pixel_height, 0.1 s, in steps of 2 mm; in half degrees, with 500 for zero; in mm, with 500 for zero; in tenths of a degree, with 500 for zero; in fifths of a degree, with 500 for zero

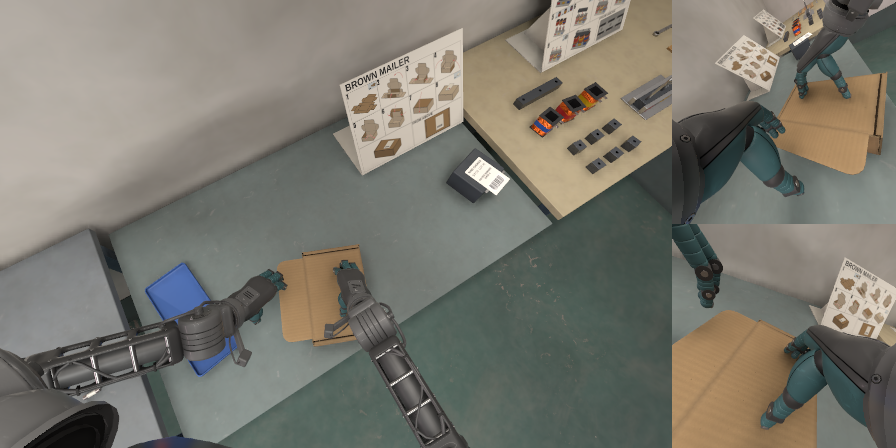R 12 858 150, -17 99 0, -11 -2 99, 96, tips 16 -11 123, 21 104 125, 3 104 125, -13 105 122. L -158 805 113, 3 100 1, -56 2 -83, 80, tips 15 1 124, 21 -94 125, 4 -94 125, -13 -95 121. Base. Head 26 69. Camera 1738, 0 93 36, 100 0 0

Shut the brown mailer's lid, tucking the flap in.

R339291437498499500500t500500500i500499500m501501501r500500500 L270309449500505504499t500500500i500500500r500500500 B500500500
